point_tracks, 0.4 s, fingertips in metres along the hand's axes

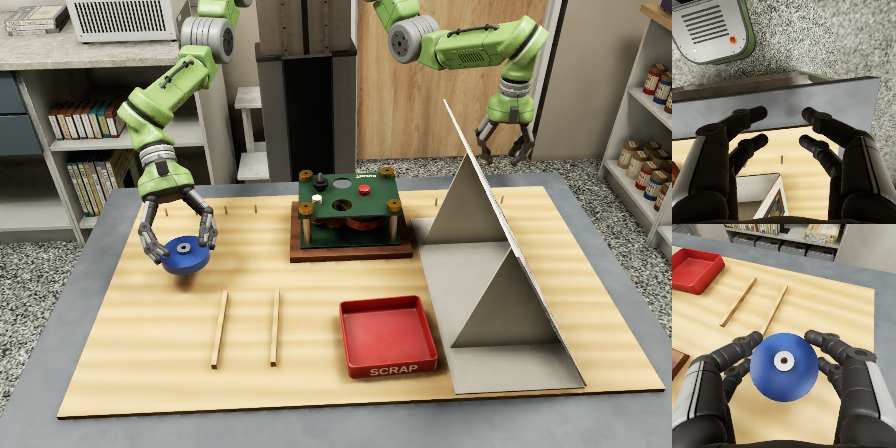R -261 39 943, 31 94 -15, -92 25 -31, 46, tips 18 -31 147, 18 31 147, -18 46 148, -18 -46 148. L 362 -151 1208, 2 78 62, 99 5 -9, 38, tips 18 27 147, 18 -27 147, -18 -27 147, -18 27 147. Base. Camera 698, -2 -79 -61
0: (164.2, 181.1, 0.961)
1: (201.7, 240.9, 0.953)
2: (163.2, 251.1, 0.933)
3 thumb: (0.018, -0.031, 0.147)
4 index: (0.018, 0.031, 0.147)
5 middle: (-0.018, 0.046, 0.148)
6 ring: (-0.018, -0.046, 0.148)
10: (509.8, 104.1, 1.134)
11: (513.5, 154.8, 1.205)
12: (486.6, 153.7, 1.211)
13 thumb: (0.018, 0.027, 0.147)
14 index: (0.018, -0.027, 0.147)
15 middle: (-0.018, -0.027, 0.147)
16 ring: (-0.018, 0.027, 0.147)
base: (0.000, 0.000, 0.000)

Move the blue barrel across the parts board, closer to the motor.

0: (169.6, 199.1, 1.005)
1: (208.5, 254.7, 0.998)
2: (172.3, 266.2, 0.975)
5 middle: (-0.018, -0.006, 0.132)
6 ring: (-0.018, 0.006, 0.132)
10: (510.4, 104.4, 1.134)
11: (514.0, 155.2, 1.205)
12: (487.0, 154.1, 1.211)
